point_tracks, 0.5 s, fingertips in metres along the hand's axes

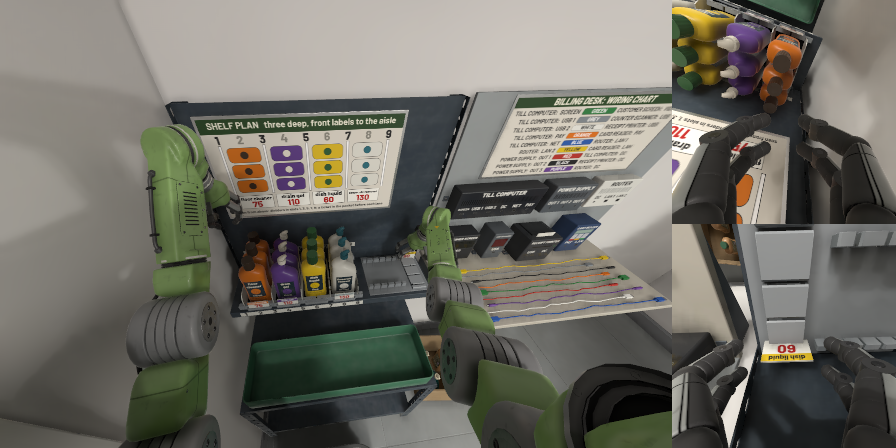R 316 120 939, -4 54 84, -99 7 -9, 89, tips 18 -53 147, 18 53 147, -18 53 147, -18 -53 147. L -312 -17 630, -7 47 88, -93 30 -23, 29, tips 19 23 147, 18 -23 147, -18 -23 147, -18 23 147. Base. Camera 1694, 0 -76 -65
0: (420.7, 237.9, 0.838)
1: (422.9, 250.7, 0.944)
2: (397.7, 252.8, 0.933)
3 thumb: (0.018, -0.053, 0.147)
4 index: (0.018, 0.053, 0.147)
5 middle: (-0.018, 0.053, 0.147)
6 ring: (-0.018, -0.053, 0.147)
10: (205.1, 191.4, 0.524)
11: (214.7, 219.5, 0.624)
12: (232.9, 214.3, 0.635)
13 thumb: (0.019, 0.023, 0.147)
14 index: (0.018, -0.023, 0.147)
15 middle: (-0.018, -0.023, 0.147)
16 ring: (-0.018, 0.023, 0.147)
base: (0.000, 0.000, 0.000)

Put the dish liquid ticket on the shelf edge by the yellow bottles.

0: (420.3, 237.8, 0.839)
1: (422.6, 250.5, 0.945)
2: (397.4, 252.7, 0.935)
5 middle: (-0.018, 0.052, 0.147)
10: (205.1, 191.3, 0.525)
11: (214.8, 219.4, 0.624)
12: (233.0, 214.3, 0.636)
13 thumb: (0.018, 0.023, 0.146)
15 middle: (-0.018, -0.024, 0.147)
